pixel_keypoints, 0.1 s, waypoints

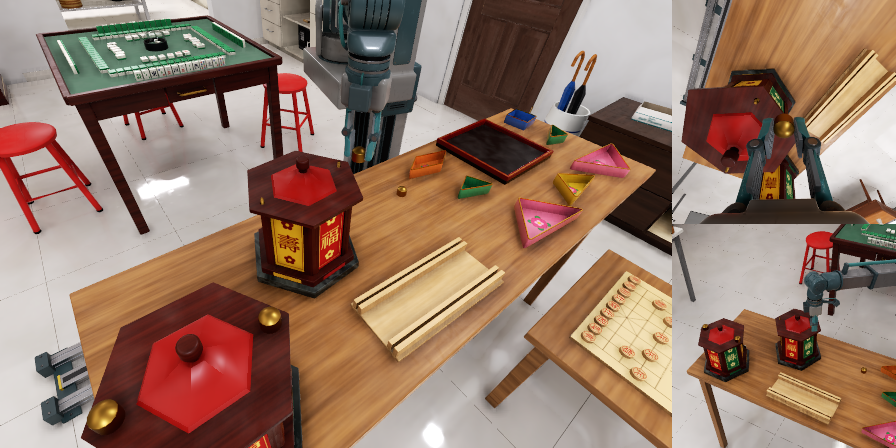R 43 -137 609, -4 72 69, 95 24 -20, 25. Base. Camera 577, 5 -72 -69

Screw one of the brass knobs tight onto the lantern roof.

R451257335449375356461379362
